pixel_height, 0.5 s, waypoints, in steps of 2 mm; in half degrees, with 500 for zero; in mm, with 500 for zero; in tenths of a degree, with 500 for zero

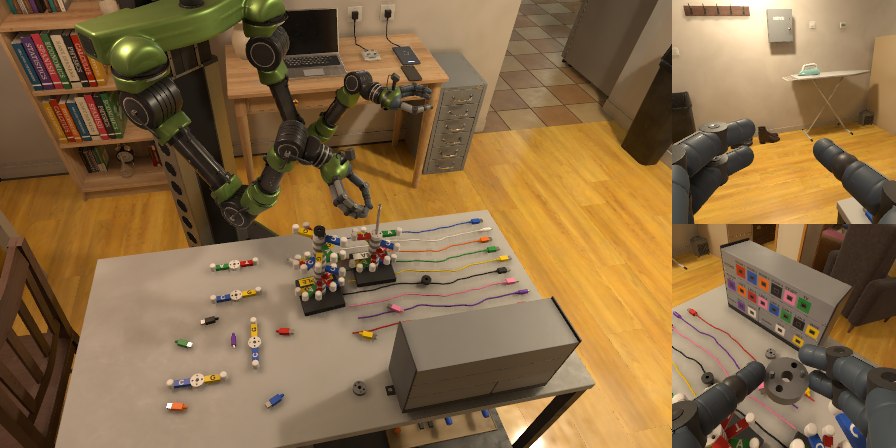R 80 751 792, 58 50 -64, -64 -22 -74, 27, tips 0 -22 146, 12 19 146, -12 24 147. L 309 738 1279, 100 2 -5, -5 14 -99, 43, tips 0 31 145, 12 -30 146, -12 -30 146. Base. Camera 1837, 2 72 70, 100 -2 0

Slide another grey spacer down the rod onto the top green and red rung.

R359187532500507500485t500502500i500500500m500496499 L426099550500500500501t500500500i500500500m500501500 B500500500
